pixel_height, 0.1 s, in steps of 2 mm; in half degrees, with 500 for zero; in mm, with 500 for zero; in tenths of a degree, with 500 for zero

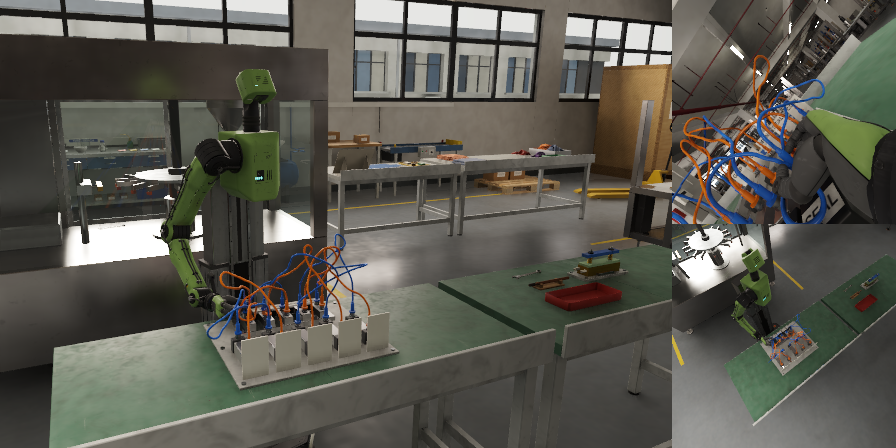R -279 691 1648, 100 1 -9, -9 -6 -99, 9, tips 17 30 108, 18 63 108, 6 44 74, -10 40 65. Base. Camera 1629, 0 24 97, 100 -1 0

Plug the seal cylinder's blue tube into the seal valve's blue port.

R248305469500500500501t500500499i501500500m500500501r500500502
